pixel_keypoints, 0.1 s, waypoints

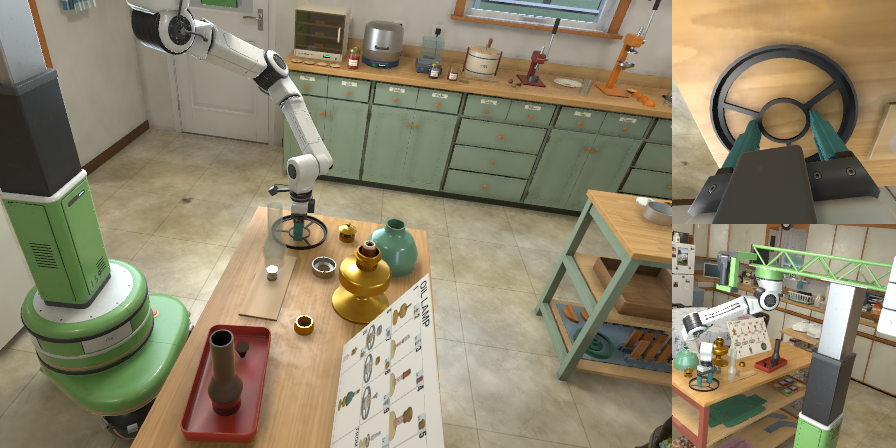R -121 19 1426, -9 82 56, -2 57 -82, 71. Base. Camera 840, 9 -82 -56

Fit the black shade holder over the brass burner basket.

R465451487464489485462510489 B500500500
